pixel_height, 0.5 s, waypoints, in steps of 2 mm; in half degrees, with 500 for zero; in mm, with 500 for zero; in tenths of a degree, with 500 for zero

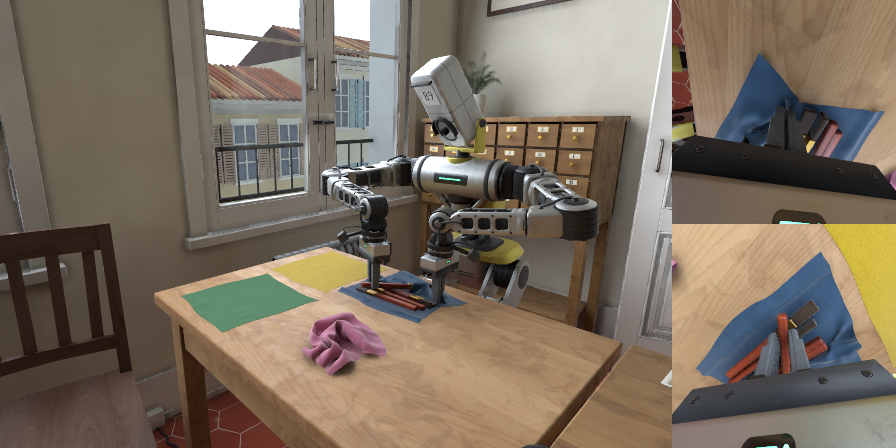R 99 432 1070, 0 100 -1, -27 1 96, 15. L 262 455 1021, -1 100 2, -71 0 -70, 2. Base. Camera 1210, 0 24 97, 100 1 0

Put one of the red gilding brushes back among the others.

R375283389501483500492 L436297378500500500498 B500500500
